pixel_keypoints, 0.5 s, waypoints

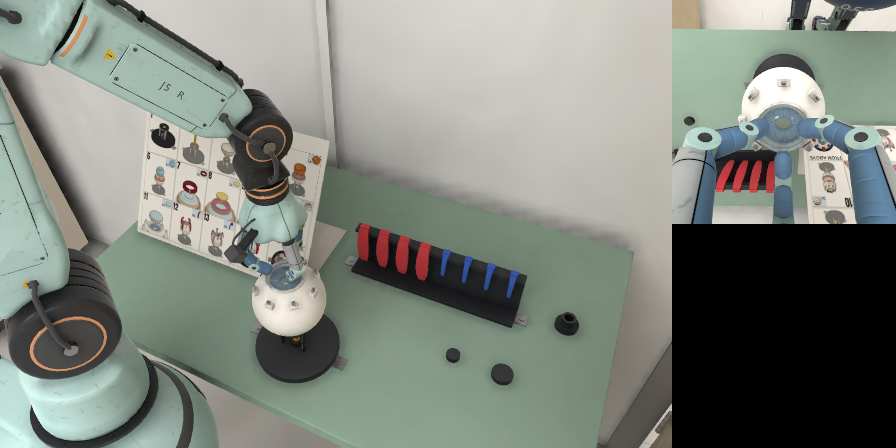R -81 63 848, 7 71 70, -55 -56 62, 33, tips 0 -25 146, 21 11 144, -21 11 144. Base. Camera 1646, -6 -72 -70

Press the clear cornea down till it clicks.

R434460483455567481436533485t500501501i499501502m501501502 B500500500
